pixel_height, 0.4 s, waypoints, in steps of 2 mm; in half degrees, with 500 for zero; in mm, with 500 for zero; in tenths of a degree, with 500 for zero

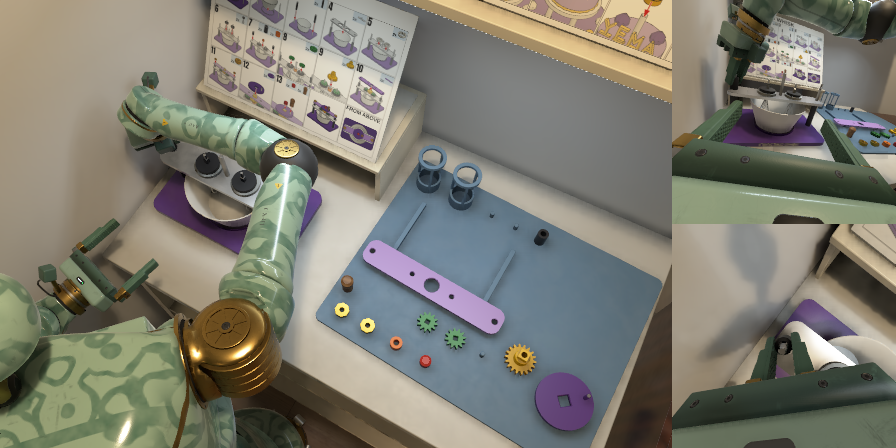R -388 1053 715, -12 93 35, 94 -2 35, 21. L -428 1046 476, 70 -4 72, 72 1 -70, 110. Base. Camera 2025, -4 90 44, 100 4 0

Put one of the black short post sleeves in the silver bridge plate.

R167139486500500500513 L131244490499500501500 B500500501
